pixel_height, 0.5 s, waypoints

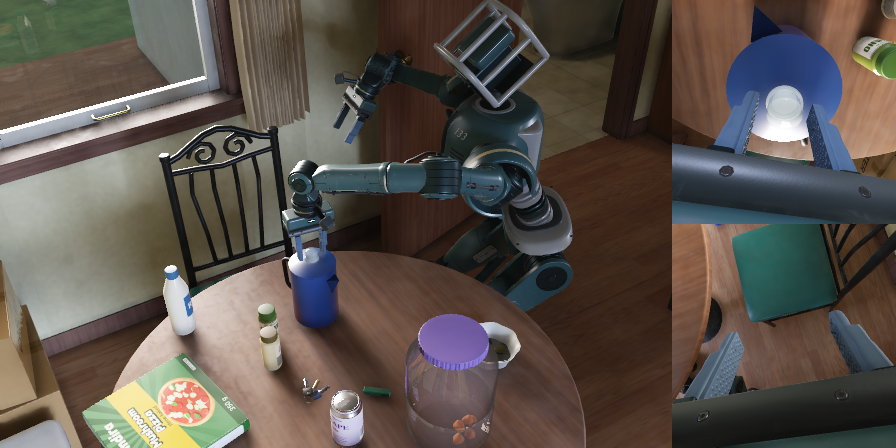R -33 1072 1872, -50 84 -19, -36 -1 93, 80. L -114 1121 1396, 0 100 -1, -94 0 -34, 46. Base. Camera 1317, -3 60 80, 100 5 0

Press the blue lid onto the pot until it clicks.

R342130245 L311254186500500500500 B500500500
